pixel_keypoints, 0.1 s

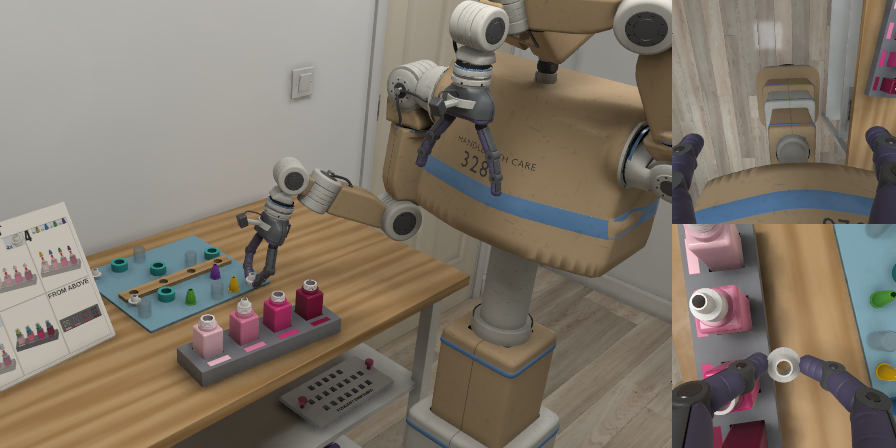R -176 113 1662, -36 90 26, -49 -42 76, 22, tips 0 -20 146, 0 19 146. L 197 -83 1264, -6 90 44, -72 -35 61, 126, tips 0 75 146, 0 -74 147. Base. Camera 973, 7 -90 -44

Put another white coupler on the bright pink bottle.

R456499492440581495435572488t500513496i500481493 L630315500585402500658444500 B500500500
